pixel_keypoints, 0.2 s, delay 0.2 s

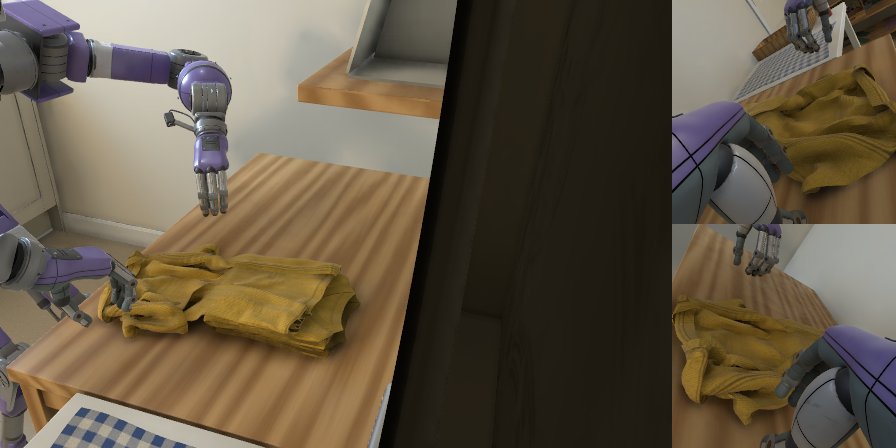R -341 122 802, 11 78 61, 69 -50 53, 35, tips 15 22 124, 21 72 125, 4 72 125, -12 72 122. L -251 -36 1088, 1 95 31, -21 -30 93, 35, tips 15 -22 124, 21 -72 125, 4 -72 125, -13 -72 122. Base. Camera 592, 3 -87 -49

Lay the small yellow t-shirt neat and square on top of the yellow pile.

R237545497255655500288614506t500500500i500500500 L375389509380474507376485501t500500500i500500500
